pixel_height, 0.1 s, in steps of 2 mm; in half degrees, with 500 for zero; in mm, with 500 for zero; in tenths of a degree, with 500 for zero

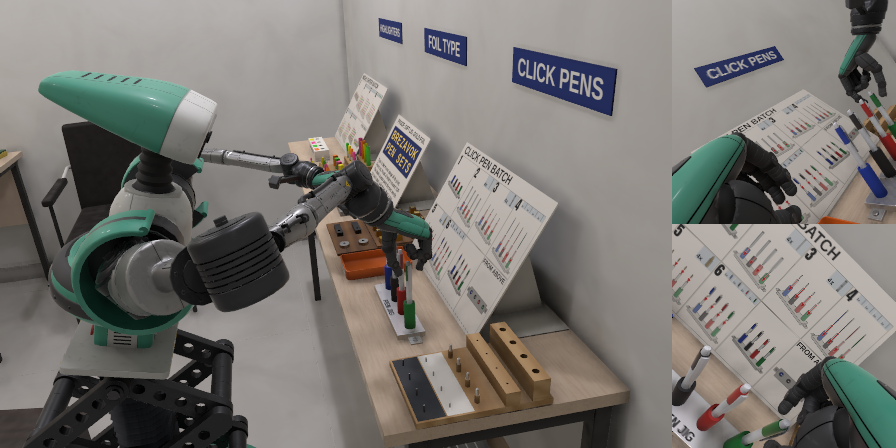R 95 502 937, 3 100 0, 95 -3 32, 15, tips 15 26 124, 15 68 125, 7 43 74, -10 40 66, -21 39 60. L 7 507 1245, 51 74 -44, -63 67 39, 8, tips 15 -35 125, 21 -58 125, 4 -59 126, -12 -59 122, -28 -61 110. Base. Camera 1446, -3 40 92, 100 8 0

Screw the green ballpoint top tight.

R408266472500500500496t500503500i500496500m500500499r500500500l500500500 L356210470t500500500i500501501m500500500r500500500l500500500 B500500500
